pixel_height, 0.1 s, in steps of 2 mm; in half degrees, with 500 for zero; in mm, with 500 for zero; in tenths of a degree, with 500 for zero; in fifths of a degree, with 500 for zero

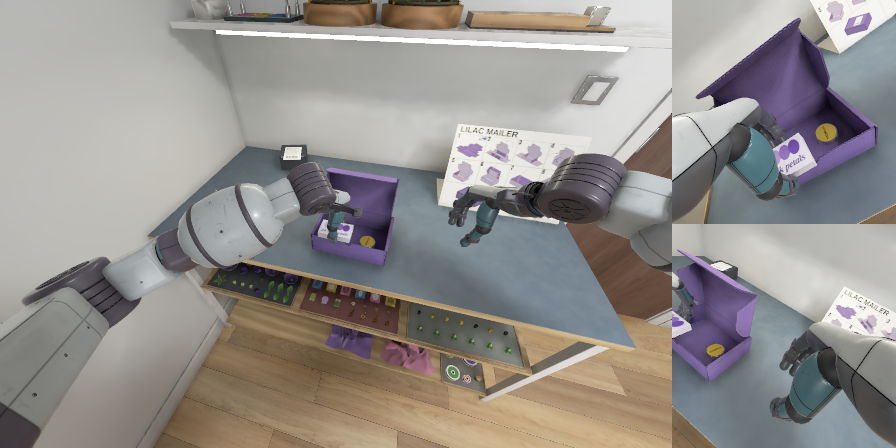R 316 439 421, -20 98 1, 3 0 100, 50, tips 21 23 153, 30 93 155, 6 93 155. L 4 515 498, 0 100 0, -29 0 -96, 52, tips 21 -21 153, 30 -93 154, 6 -93 155. Base. Head 0 45. Camera 1447, 0 71 71, 100 0 0

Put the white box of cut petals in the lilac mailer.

R460228504500500500501t500500500m500499500 L342222459500500500485t501483498i500509498m500509498 B500500500 E499500
